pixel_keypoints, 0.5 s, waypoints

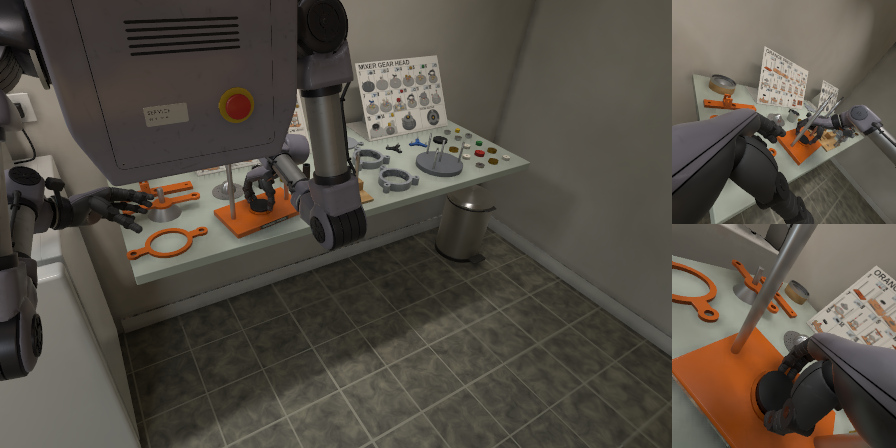R -217 -63 1197, -6 81 59, -82 -38 43, 53, tips 15 11 124, 23 80 126, 5 79 125, -12 42 57, -28 39 53. L -416 -23 895, 86 32 40, 19 53 -82, 96, tips 15 12 123, 26 -105 124, 5 -106 125, -16 -106 122, -40 -102 103. Base. Camera 1479, 6 -81 -58

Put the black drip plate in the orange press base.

R422411501431473504417461498t500502500i500499500m500499500r500499500l500499501 L245454500 B500500500
